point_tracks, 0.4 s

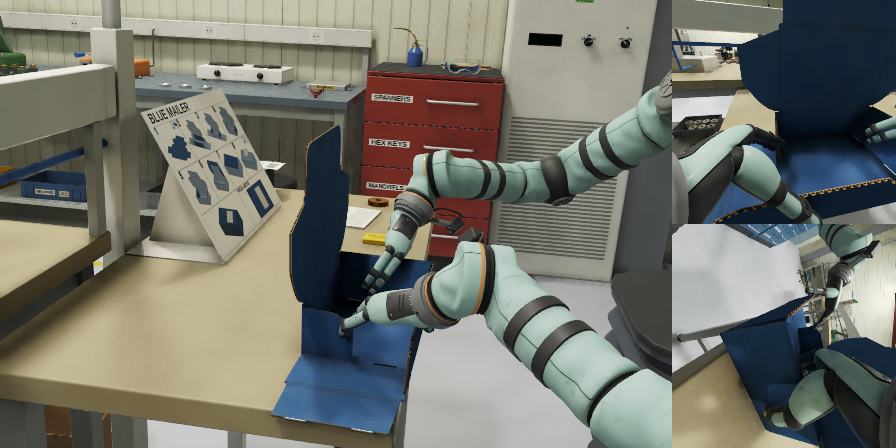R 63 90 1153, -52 78 34, -22 26 -94, 40, tips 13 19 104, 18 75 106, 4 68 105. L 70 134 934, 5 48 88, 100 -1 -5, 81, tips 13 11 103, 20 -86 105, 1 -95 103. Base. Camera 1255, 4 -96 -29
0: (415.6, 220.3, 1.113)
1: (377.0, 272.9, 1.182)
2: (370.7, 285.4, 1.125)
3: (0.013, 0.019, 0.104)
4: (0.018, 0.075, 0.106)
5: (0.004, 0.068, 0.105)
10: (389.9, 289.1, 0.829)
11: (427.3, 325.8, 0.932)
12: (349.9, 326.3, 0.937)
13: (0.013, 0.011, 0.103)
14: (0.020, -0.086, 0.105)
15: (0.001, -0.095, 0.103)
base: (0.000, 0.000, 0.000)

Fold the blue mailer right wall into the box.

0: (419.0, 221.8, 1.127)
1: (377.6, 275.6, 1.185)
2: (372.5, 284.0, 1.136)
3: (0.013, 0.022, 0.104)
4: (0.018, 0.068, 0.106)
5: (0.003, 0.063, 0.104)
10: (389.0, 290.2, 0.830)
11: (427.0, 326.5, 0.932)
12: (349.6, 327.3, 0.938)
13: (0.012, 0.010, 0.104)
14: (0.018, -0.089, 0.104)
15: (0.003, -0.090, 0.104)
